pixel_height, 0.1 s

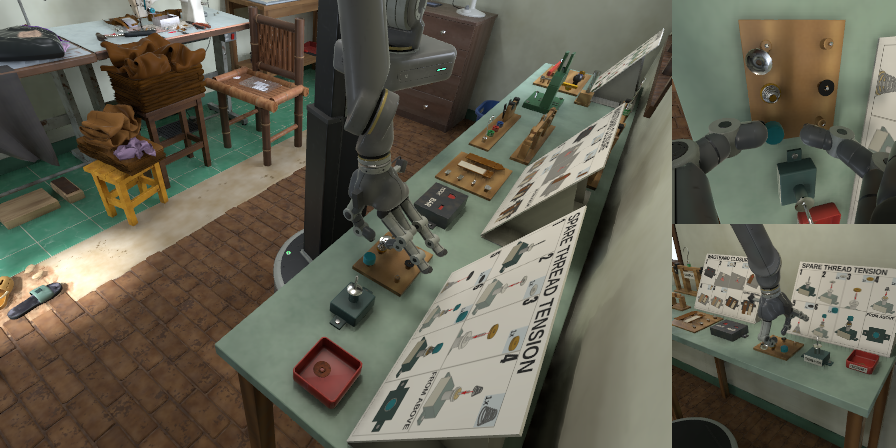R 135 539 586, 20 97 -10, 73 -22 -65, 30, tips 0 -28 158, 30 122 160, 0 25 161, -30 125 157. Camera 603, 5 65 76, 100 -8 0

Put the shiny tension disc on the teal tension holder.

R384234056506513499501t500500500i500503497m500500500r500500500
